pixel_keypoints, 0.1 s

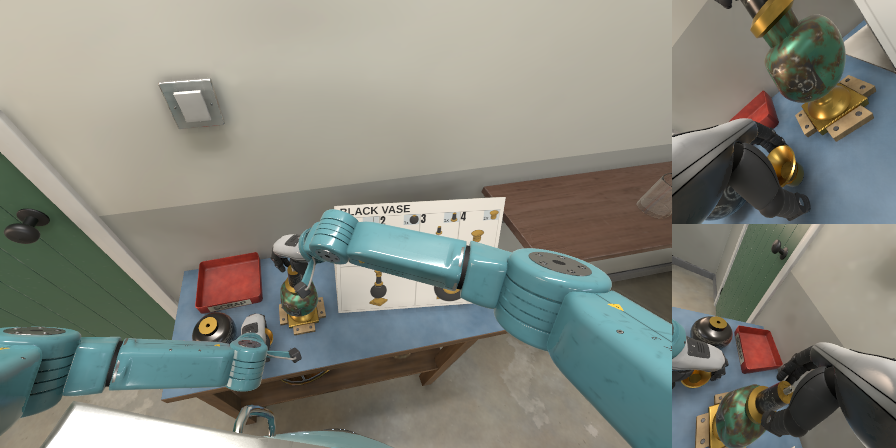R -92 107 639, 0 65 76, -78 -48 41, 45, tips 15 16 124, 24 77 125, 7 77 125. L -181 295 720, 0 66 75, 36 70 -61, 61, tips 15 -8 124, 24 -84 126, 7 -84 125. Base. Camera 1494, 0 -66 -76

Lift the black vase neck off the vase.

R451521500468581503448561497t500505500i500495500m500496500 L417646500431700497424650503t500503500i500496500m500496500 B500500500
